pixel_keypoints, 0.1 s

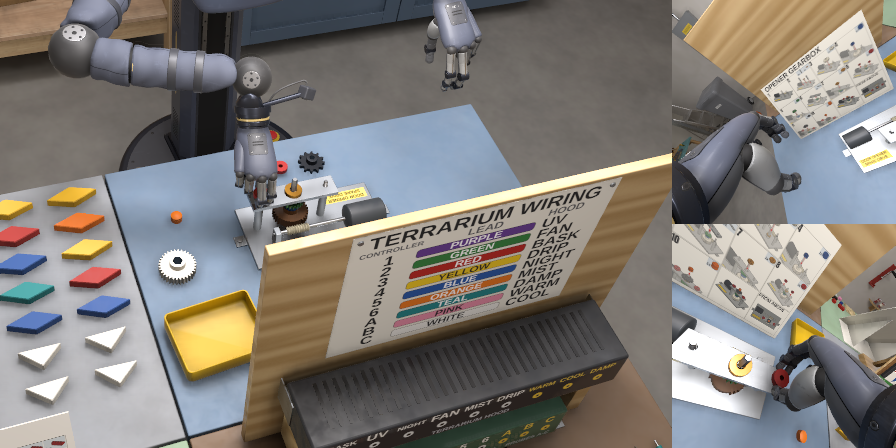R -140 -60 1899, -13 62 77, 21 78 -59, 22, tips 15 28 124, 24 65 125, 7 64 125, -10 41 60, -21 40 55. L 189 -280 1849, -13 62 78, -43 -74 52, 57, tips 15 -11 124, 24 -83 126, 6 -83 125, -10 -41 66, -22 -39 59. Camera 1571, 13 -62 -78

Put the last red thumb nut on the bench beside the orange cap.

R430385500421442496429458503t501511497i499494498m500495498r500501498l500500498 L616194500591247501613292499t500501500i500500500m500500500l501501500
